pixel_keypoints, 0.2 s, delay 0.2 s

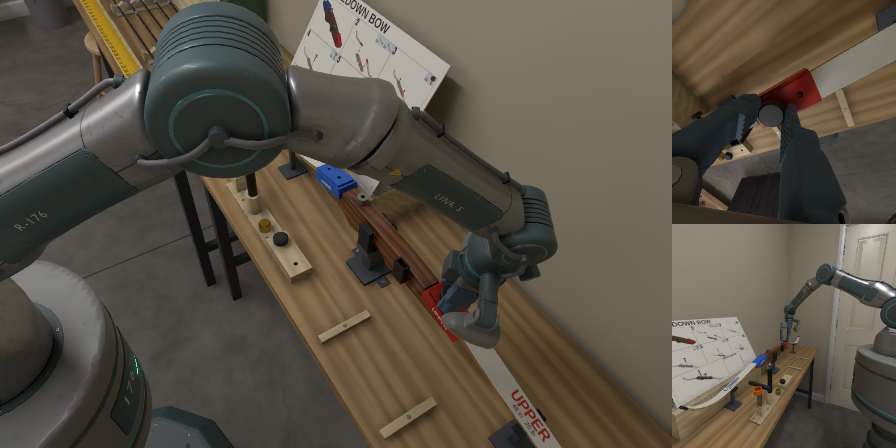R 182 128 793, -13 50 85, -26 81 -52, 31. Base. Camera 843, 3 -65 -76

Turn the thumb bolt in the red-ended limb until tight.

R637568501612607491607623511 B500500500
